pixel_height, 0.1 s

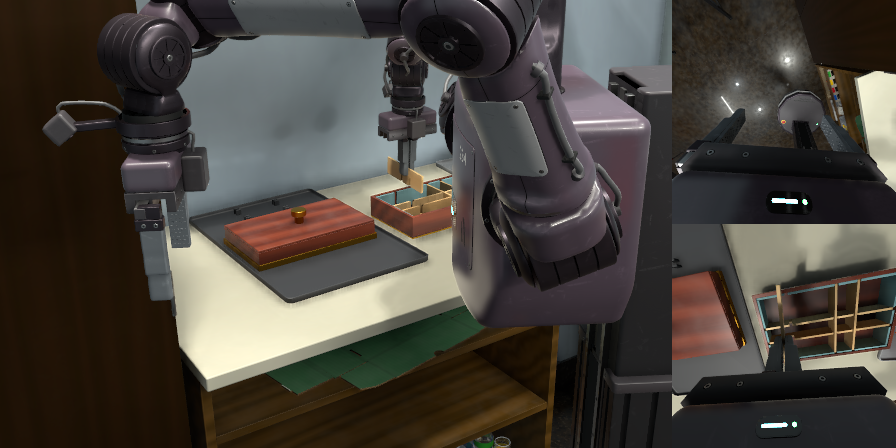R 125 562 1626, -2 100 2, 89 1 45, 3. L -179 352 761, 0 100 0, -2 0 100, 110. Base. Camera 682, -1 39 92, 100 4 0

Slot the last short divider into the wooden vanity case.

R415176102498491498498 L170259330500500500500 B500500500
